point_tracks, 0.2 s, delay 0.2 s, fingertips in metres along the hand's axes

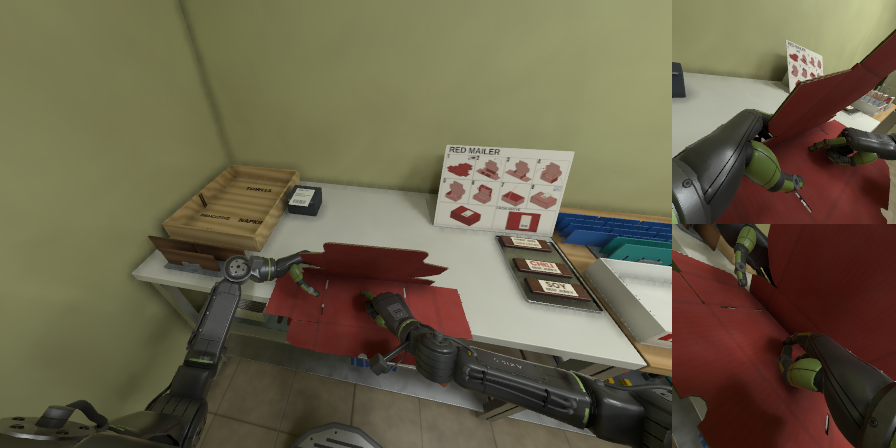R 108 249 618, -14 48 87, -31 -85 42, 0, tips 33 78 94, 29 110 121, 5 41 64, -10 37 59, -22 37 54. L -35 152 621, 79 60 13, -46 72 -52, 73, tips 15 -3 125, 21 -92 126, 3 -90 125, -13 -91 122, -27 -91 108. Base. Camera 580, 0 -75 -66
0: (389.1, 306.4, 0.514)
1: (375.5, 317.0, 0.614)
2: (372.7, 309.6, 0.622)
3 thumb: (0.033, 0.078, 0.094)
4 index: (0.029, 0.110, 0.121)
5 middle: (0.005, 0.041, 0.064)
6 ring: (-0.010, 0.037, 0.059)
7 little: (-0.022, 0.037, 0.054)
10: (287.0, 252.5, 0.605)
11: (313.8, 292.5, 0.597)
12: (330.3, 264.0, 0.645)
13 thumb: (0.015, -0.003, 0.125)
14 index: (0.021, -0.092, 0.126)
15 middle: (0.003, -0.090, 0.125)
16 ring: (-0.013, -0.091, 0.122)
17 little: (-0.027, -0.091, 0.108)
base: (0.000, 0.000, 0.000)

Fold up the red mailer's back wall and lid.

0: (388.8, 306.2, 0.520)
1: (376.1, 317.9, 0.618)
2: (373.3, 310.5, 0.627)
3 thumb: (0.033, 0.078, 0.095)
4 index: (0.026, 0.103, 0.124)
10: (291.9, 238.7, 0.642)
11: (314.5, 276.7, 0.593)
12: (331.6, 256.9, 0.668)
13 thumb: (0.015, -0.002, 0.125)
14 index: (0.021, -0.092, 0.125)
15 middle: (0.003, -0.091, 0.125)
16 ring: (-0.013, -0.092, 0.122)
17 little: (-0.028, -0.094, 0.108)
